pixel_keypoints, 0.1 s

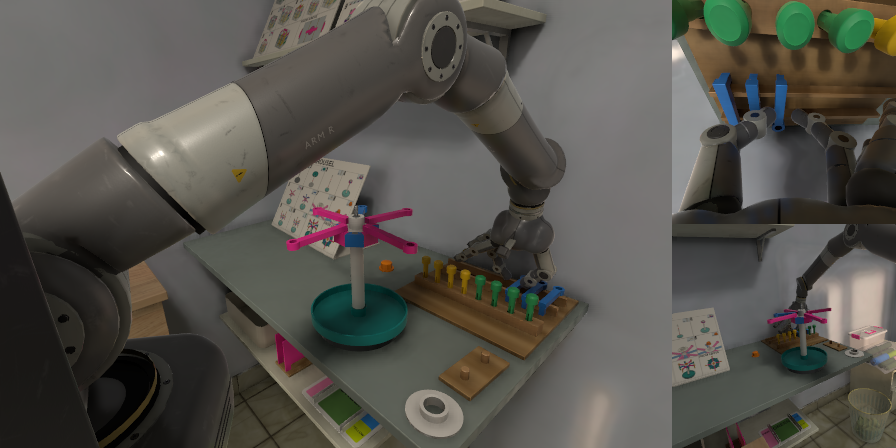R 407 117 782, 19 80 57, -66 -32 68, 20, tips 0 -23 176, 30 124 157, 0 21 178, -30 125 157. Base. Camera 444, -4 -94 -33

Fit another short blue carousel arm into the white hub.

R681512508682578511668569505t500500500i500500500m500500500r500500500 B500500500
